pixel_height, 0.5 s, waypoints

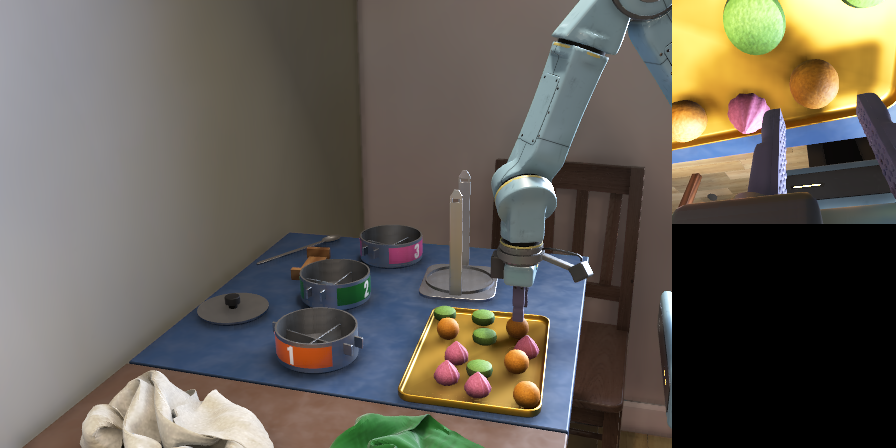R 263 507 1051, 0 100 0, 34 0 94, 45. Camera 566, -1 32 95, 100 4 0

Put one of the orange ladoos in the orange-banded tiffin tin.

R517327029
